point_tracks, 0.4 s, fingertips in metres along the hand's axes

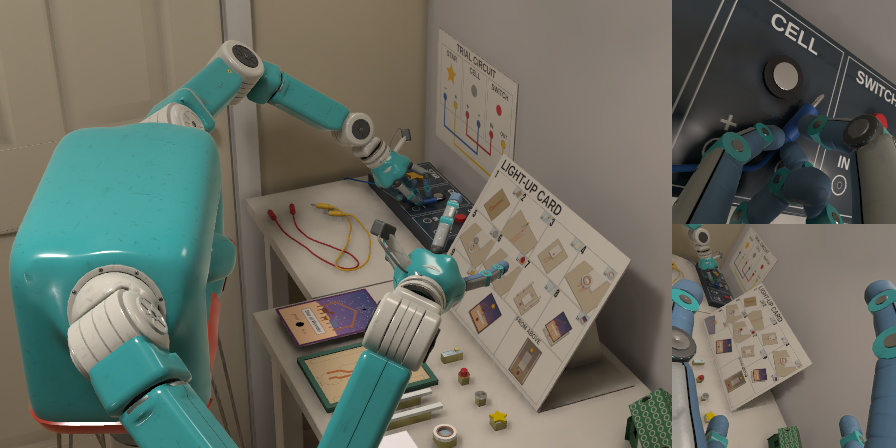R 136 37 1400, 30 -38 88, 94 24 -22, 126, tips 0 -73 123, 72 0 123, 0 72 123, -72 0 123. L 173 -51 2338, 65 65 39, 76 -59 -28, 0, tips 0 22 123, 9 0 124, 0 17 79, -6 0 125. Base. Camera 1159, -2 -87 -50
0: (421.4, 293.6, 1.295)
1: (388.1, 237.9, 1.416)
2: (501.1, 266.9, 1.384)
3 thumb: (0.000, -0.073, 0.123)
4 index: (0.072, 0.000, 0.123)
5 middle: (0.000, 0.072, 0.123)
6 ring: (-0.072, 0.000, 0.123)
10: (381.1, 159.8, 2.292)
11: (421.5, 195.5, 2.336)
12: (414.0, 201.3, 2.341)
13 thumb: (0.000, 0.022, 0.123)
14 index: (0.009, 0.000, 0.124)
15 middle: (0.000, 0.017, 0.079)
16 ring: (-0.006, 0.000, 0.125)
base: (0.000, 0.000, 0.000)

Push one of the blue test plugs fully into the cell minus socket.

0: (421.6, 293.4, 1.295)
1: (388.3, 237.8, 1.416)
2: (501.3, 266.8, 1.384)
10: (381.3, 156.0, 2.289)
11: (421.6, 191.9, 2.333)
12: (414.1, 197.7, 2.339)
14 index: (0.003, 0.000, 0.123)
16 ring: (-0.010, 0.000, 0.124)
